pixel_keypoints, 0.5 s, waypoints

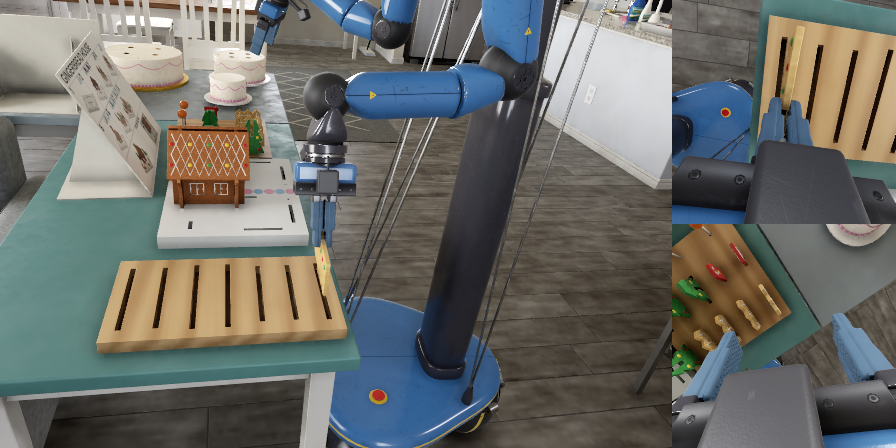R -204 -501 1412, -38 70 60, 24 -56 80, 94. L -22 24 822, -4 98 18, -99 -1 -17, 7. Base. Camera 549, 9 -86 -50

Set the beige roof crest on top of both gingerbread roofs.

R439169500 L456301553433402562449409545 B500500500
